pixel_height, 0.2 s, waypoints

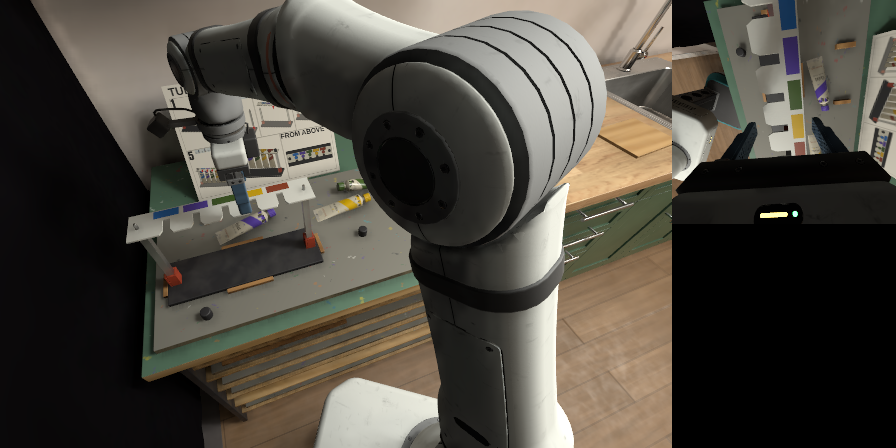R -172 390 419, -1 100 -1, -30 1 95, 78. Base. Head 14 49. Camera 623, 0 75 66, 100 0 0

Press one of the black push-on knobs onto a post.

R298178241501537505500 B499500500
